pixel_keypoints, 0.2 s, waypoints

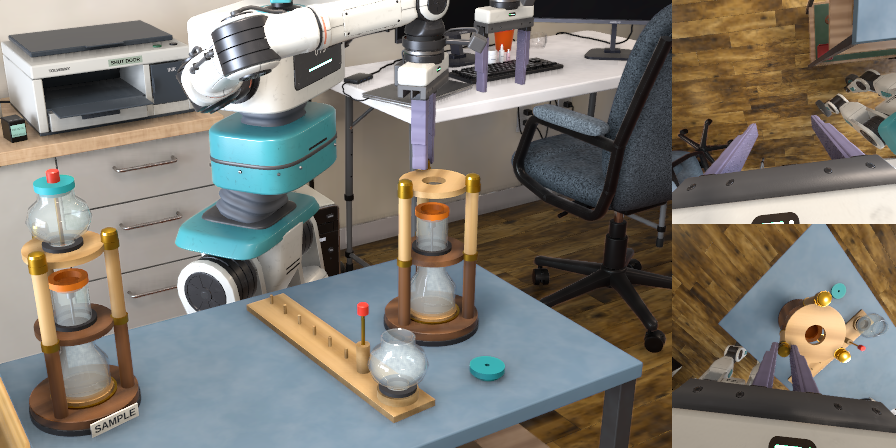R 144 -108 1561, 3 92 38, -37 36 -85, 22. L 363 -311 2075, 2 92 39, -85 22 -48, 100. Base. Camera 779, -2 -92 -39

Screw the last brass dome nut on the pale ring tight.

R586300501589403493582407509 L665206500 B500500500
